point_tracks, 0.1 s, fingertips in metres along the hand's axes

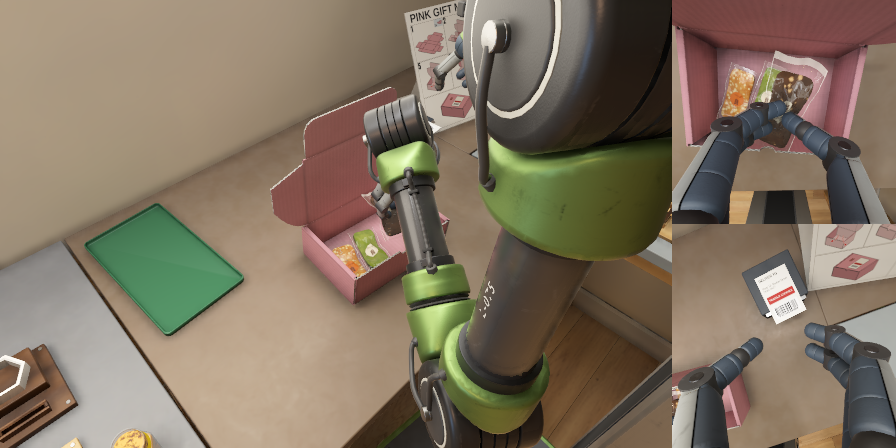R 235 -288 914, -20 36 91, 89 -33 32, 42, tips 0 -30 145, 12 29 146, -12 29 146. L 101 -36 820, -17 53 83, 79 -43 43, 2, tips 0 6 145, 12 -6 148, -12 -19 145. Base. Camera 692, 1 -70 -72
0: (481.4, 35.6, 0.805)
1: (439.6, 83.1, 0.904)
2: (464.3, 76.1, 0.924)
3 thumb: (0.000, -0.030, 0.145)
4 index: (0.012, 0.029, 0.146)
5 middle: (-0.012, 0.029, 0.146)
10: (411.4, 159.6, 0.720)
11: (395.5, 200.4, 0.825)
12: (386.5, 205.4, 0.815)
13 thumb: (0.000, 0.006, 0.145)
14 index: (0.012, -0.006, 0.148)
15 middle: (-0.012, -0.019, 0.145)
base: (0.000, 0.000, 0.000)

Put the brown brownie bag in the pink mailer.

0: (481.6, 35.6, 0.805)
1: (439.6, 83.2, 0.905)
2: (464.6, 76.1, 0.925)
4 index: (0.012, 0.029, 0.147)
10: (422.6, 153.3, 0.734)
11: (406.5, 195.3, 0.837)
12: (398.5, 199.7, 0.828)
13 thumb: (0.000, 0.004, 0.144)
14 index: (0.012, -0.002, 0.145)
15 middle: (-0.012, -0.019, 0.146)
